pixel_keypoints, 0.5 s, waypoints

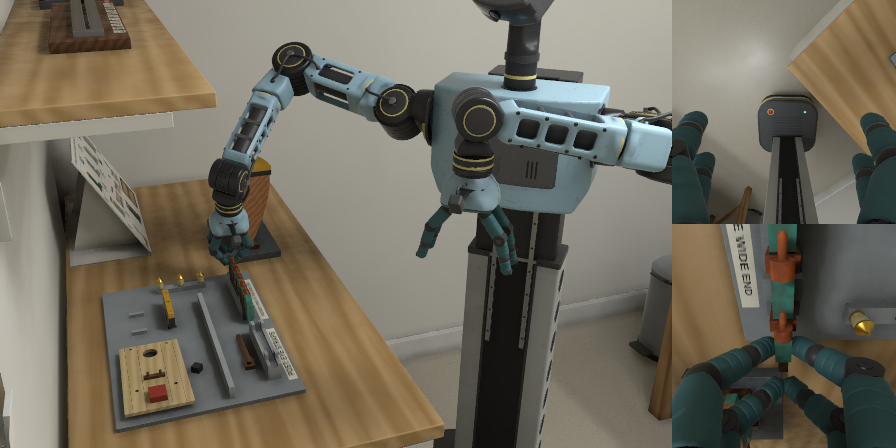R -244 68 1674, -10 75 66, -95 14 -30, 7, tips 18 -12 131, 19 11 131, -19 6 131, -19 -6 130. L 202 45 1137, 1 91 41, -90 -17 40, 112, tips 19 66 131, 19 -66 131, -19 -66 131, -19 66 131. Base. Camera 822, -1 -91 -41

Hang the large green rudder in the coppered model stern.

R392471490396531490388532491t500513494i500481491m500484490r500516491 L634434500588530500671554500 B500500500
